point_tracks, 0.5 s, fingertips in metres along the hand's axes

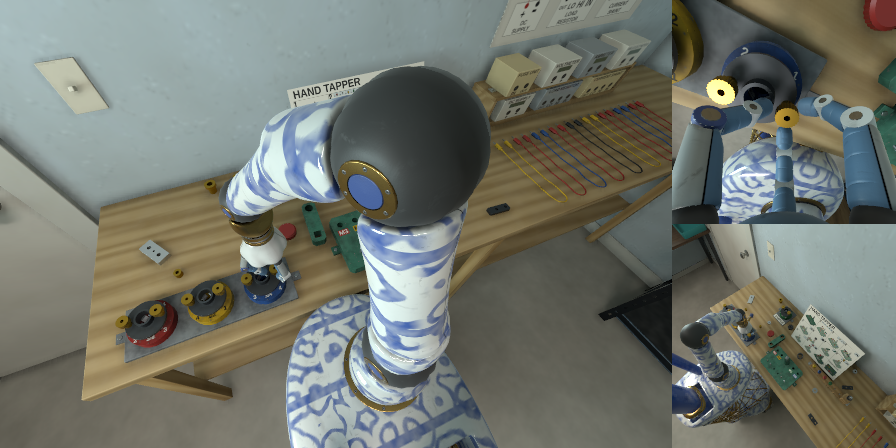R -145 102 654, 0 56 83, 96 -23 16, 29, tips 0 -21 145, 20 13 146, -19 12 146. Base. Head -22 55. Camera 675, 0 -57 -82
0: (260.9, 240.6, 0.555)
1: (261.3, 270.1, 0.650)
2: (282.5, 264.5, 0.658)
3 thumb: (0.000, -0.021, 0.145)
4 index: (0.020, 0.013, 0.146)
5 middle: (-0.019, 0.012, 0.146)
base: (0.000, 0.000, 0.000)
head: (-0.382, 0.959)

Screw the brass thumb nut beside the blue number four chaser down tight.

0: (262.0, 240.4, 0.554)
1: (269.2, 278.0, 0.638)
2: (276.2, 257.0, 0.668)
3 thumb: (0.000, -0.026, 0.147)
4 index: (0.022, 0.013, 0.147)
5 middle: (-0.022, 0.012, 0.147)
